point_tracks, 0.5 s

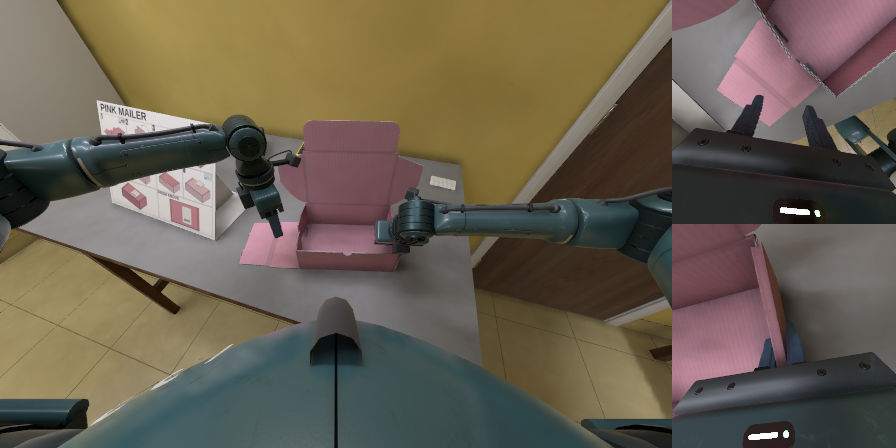R 147 46 597, 2 25 97, 100 4 -3, 9. L -148 -2 529, 3 68 73, 48 63 -61, 56. Base. Head 0 48. Camera 1339, 0 -67 -74
0: (402.0, 230.3, 0.481)
1: (384.6, 240.0, 0.597)
2: (395.4, 240.4, 0.596)
10: (258.0, 180.5, 0.442)
11: (277.4, 232.8, 0.506)
12: (267.5, 212.6, 0.553)
base: (0.000, 0.000, 0.000)
head: (0.000, 0.836)

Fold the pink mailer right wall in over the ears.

0: (415.4, 231.5, 0.482)
1: (397.3, 240.9, 0.598)
2: (405.0, 241.1, 0.597)
10: (239.5, 193.7, 0.462)
11: (268.9, 234.5, 0.540)
12: (248.8, 229.0, 0.558)
